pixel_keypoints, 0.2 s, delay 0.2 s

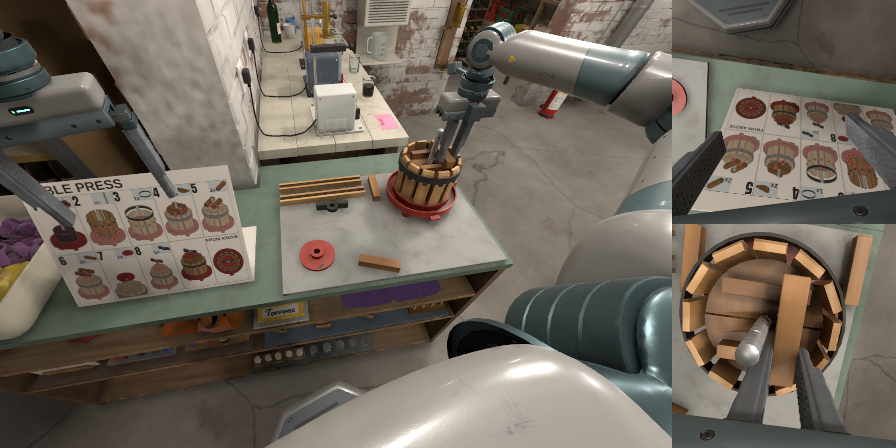R 310 -190 704, 0 64 76, 99 -12 11, 24. L -334 -35 388, 0 65 76, -90 33 -28, 128. Base. Camera 609, 0 -64 -76

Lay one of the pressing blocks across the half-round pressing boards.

R626335501600399499618396501 L218356501 B500500500
